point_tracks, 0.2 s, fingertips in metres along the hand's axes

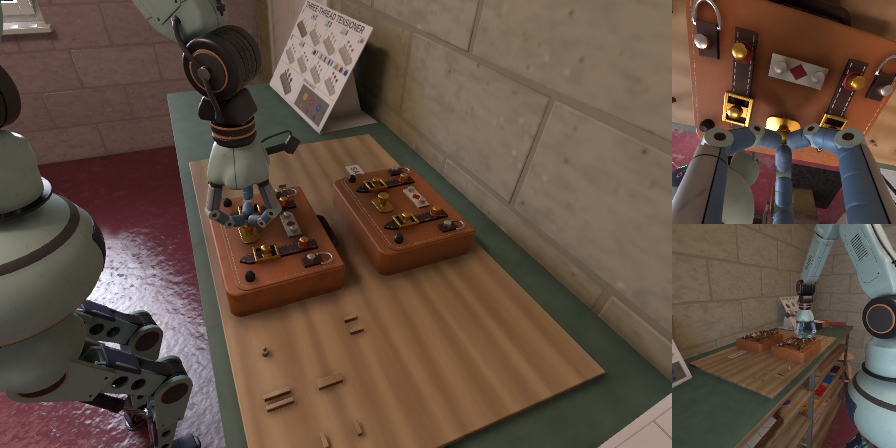R -144 -4 643, -2 78 63, 9 63 -77, 7, tips 0 -12 132, 10 6 132, -10 5 133. Base. Camera 503, 3 -78 -63
0: (237.1, 155.6, 0.568)
1: (247.5, 215.6, 0.654)
2: (246.1, 226.0, 0.633)
3 thumb: (0.000, -0.012, 0.132)
4 index: (0.010, 0.006, 0.132)
5 middle: (-0.010, 0.005, 0.133)
base: (0.000, 0.000, 0.000)

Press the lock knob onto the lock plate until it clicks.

0: (237.1, 156.3, 0.568)
1: (247.3, 217.5, 0.652)
2: (246.3, 225.1, 0.636)
3 thumb: (0.000, -0.008, 0.132)
4 index: (0.006, 0.003, 0.132)
5 middle: (-0.005, 0.003, 0.133)
